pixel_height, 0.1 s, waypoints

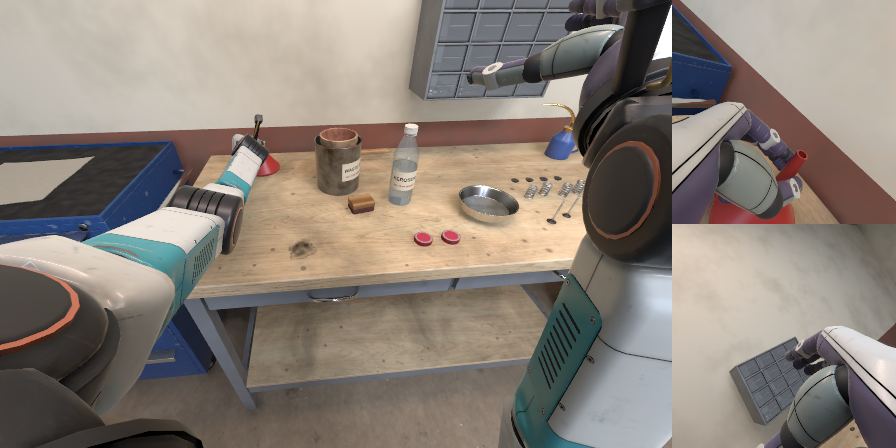R 192 29 319, -32 11 94, 84 -43 33, 93, tips 15 -10 122, 21 103 119, 4 105 123, -13 105 119, -28 102 98. L -257 353 866, 31 37 88, 94 0 -33, 10, tips 15 -35 122, 23 -58 122, 10 -60 123, -8 -31 75, -17 -31 66. Camera 454, 0 63 78, 100 0 0

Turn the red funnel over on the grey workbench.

R531042425 L257136129488508517490t505465481i497516494m495518490r500502494l501501493
